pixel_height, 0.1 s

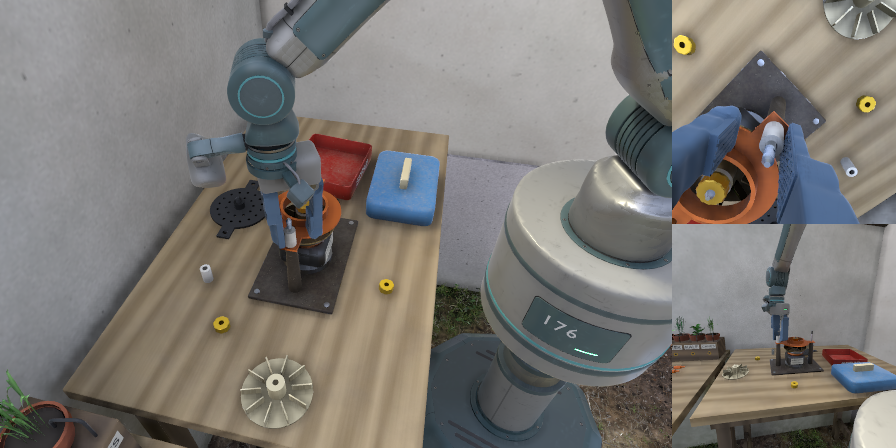R -80 480 475, 1 100 0, -96 1 -29, 38. Base. Camera 620, 0 69 72, 100 0 0

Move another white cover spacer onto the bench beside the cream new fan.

R283236136500500500500 B500500500
